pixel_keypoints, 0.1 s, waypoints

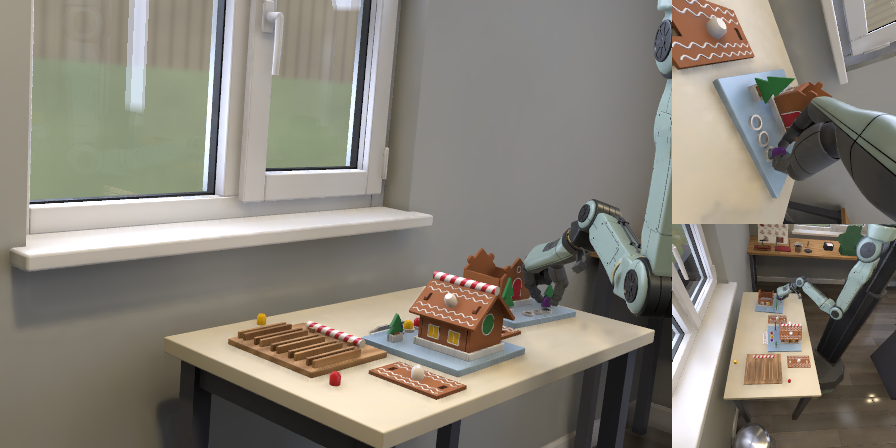R 481 168 1972, 20 82 54, -82 -16 54, 4, tips 19 40 149, 21 72 150, 8 54 76, -13 52 68. Base. Camera 501, 8 -98 -17

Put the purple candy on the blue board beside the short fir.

R705549500711612501704609499t502512497i502488496m500499500r500500500 B500500499
